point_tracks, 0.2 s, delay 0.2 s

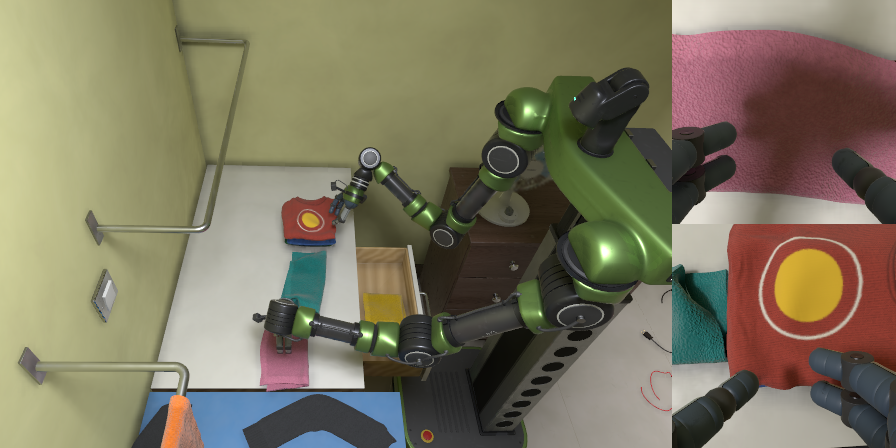R -3 -27 1622, -51 59 62, -2 -73 68, 32, tips 0 -25 145, 12 24 146, -12 24 146. L -147 329 1368, -5 68 73, -2 -73 68, 60, tips 0 39 145, 12 -38 146, -12 -38 146. Base. Camera 2075, 5 -68 -73
0: (352.5, 193.3, 1.547)
1: (334.2, 220.6, 1.604)
2: (333.9, 209.9, 1.639)
3: (0.000, -0.025, 0.145)
4: (0.012, 0.024, 0.146)
5: (-0.012, 0.024, 0.146)
10: (283.2, 313.6, 1.279)
11: (285.4, 323.6, 1.395)
12: (283.9, 348.2, 1.340)
13: (0.000, 0.039, 0.145)
14: (0.012, -0.038, 0.146)
15: (-0.012, -0.038, 0.146)
base: (0.000, 0.000, 0.000)

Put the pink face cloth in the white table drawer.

0: (352.6, 193.2, 1.547)
1: (334.3, 220.6, 1.604)
2: (334.0, 209.7, 1.639)
3: (0.000, -0.025, 0.146)
4: (0.012, 0.025, 0.146)
10: (281.8, 314.1, 1.280)
11: (284.1, 323.9, 1.395)
12: (282.5, 348.7, 1.340)
13: (0.000, 0.040, 0.145)
14: (0.012, -0.038, 0.147)
